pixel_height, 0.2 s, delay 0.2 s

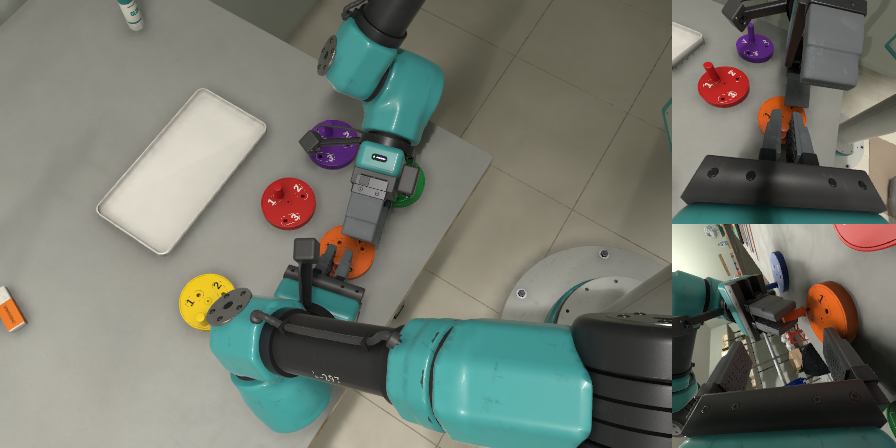R 24 751 296, -28 33 -90, 12 94 31, 88. L -9 768 259, 29 47 84, 95 0 -32, 10. Camera 819, -1 93 38, 100 1 0

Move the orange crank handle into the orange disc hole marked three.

R363233057501500497506 L336267035500500500490
